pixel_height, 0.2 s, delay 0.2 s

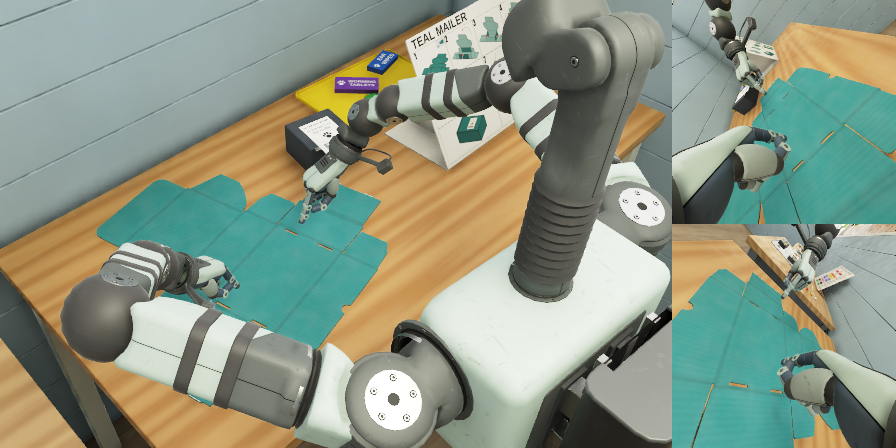R -26 930 989, 1 100 -2, -91 0 -41, 0, tips 28 65 79, 24 89 104, 5 34 54, -9 32 49. L -208 929 756, 1 100 -1, -45 0 -89, 0, tips 28 -66 80, 24 -89 104, 4 -34 54, -9 -31 49. Base. Camera 1010, 0 70 71, 100 0 0

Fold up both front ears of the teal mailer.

R315231017500490500500t500500500i500504497m500500500r500500501 L215322020500508501500t500499500i500496498m500500500r500500501 B500500500
